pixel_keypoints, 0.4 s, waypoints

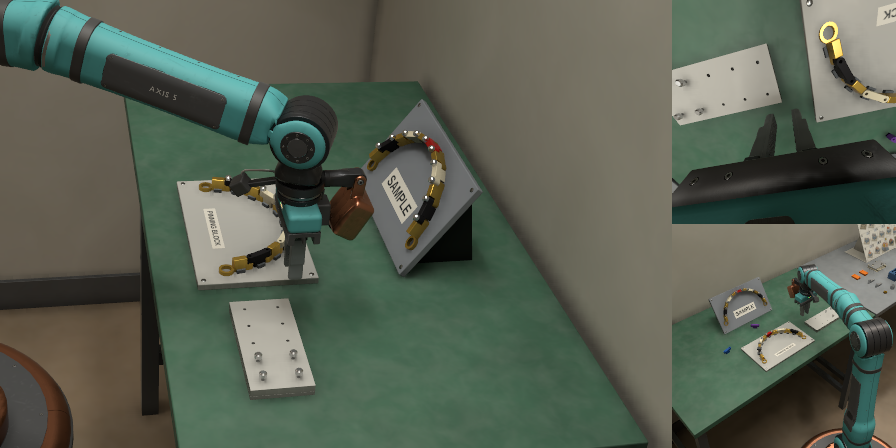R -63 61 1665, -9 83 55, -22 -55 81, 23. Camera 1027, 9 -84 -54

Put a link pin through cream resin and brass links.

R464544431461665432455637434
